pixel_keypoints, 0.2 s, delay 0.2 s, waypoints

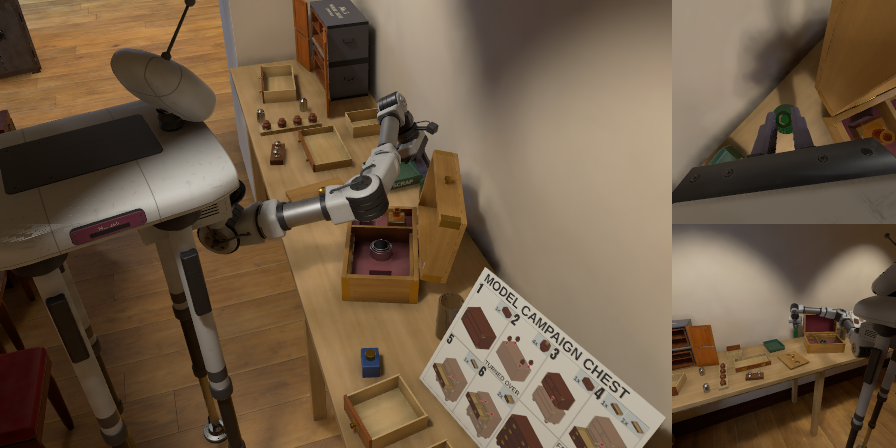R 264 -145 1730, 50 78 39, -33 58 -74, 20. Base. Camera 1115, -3 -79 -62

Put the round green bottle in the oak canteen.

R545362460565408464565415471 B500500500
